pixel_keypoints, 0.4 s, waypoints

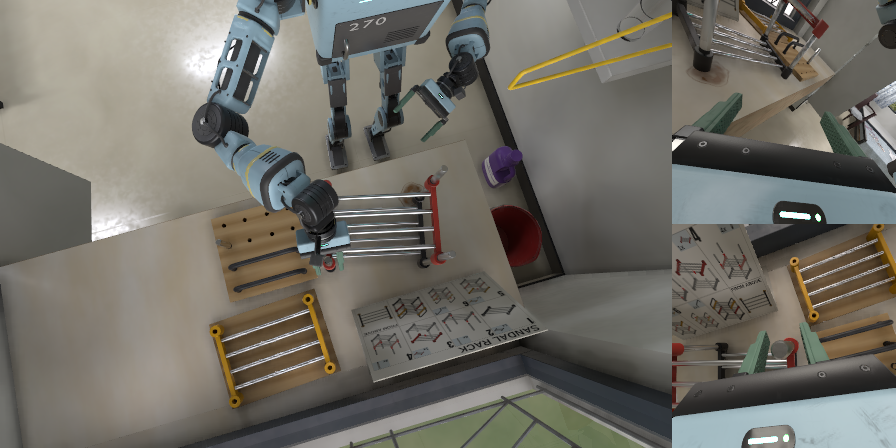R -16 100 910, 12 68 72, -98 20 -2, 43. L 222 -295 1140, -69 71 13, -71 -64 -27, 110. Base. Camera 1190, -1 -16 -99

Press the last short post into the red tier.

R484505478507553480476562480 L603303500559325500588372500 B500500500
